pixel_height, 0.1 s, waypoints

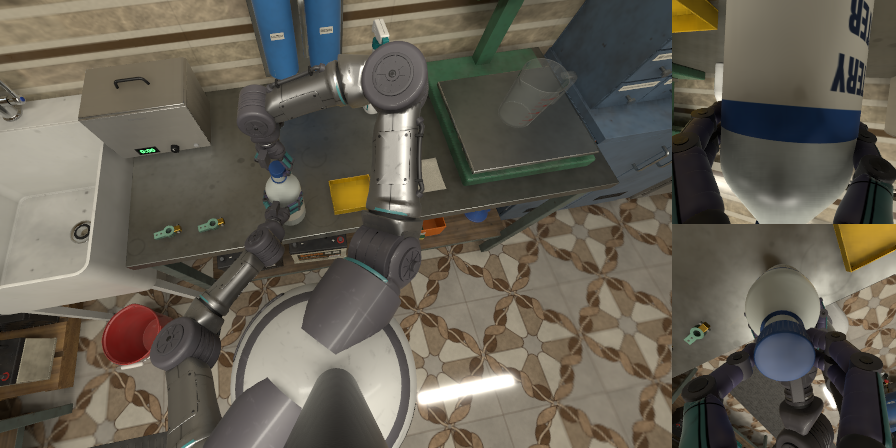R -126 555 343, 0 100 0, 98 0 -21, 27, tips 0 -20 95, 8 18 97, -8 18 96. L -126 659 331, 11 42 90, -99 0 13, 75, tips 0 48 96, 8 -39 97, -8 -40 97. Camera 788, 0 93 36, 100 0 0

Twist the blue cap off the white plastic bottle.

R281160249503521501485t500533479i500471486m500473487 L284194129500500500495t500501500i500499500m500499500
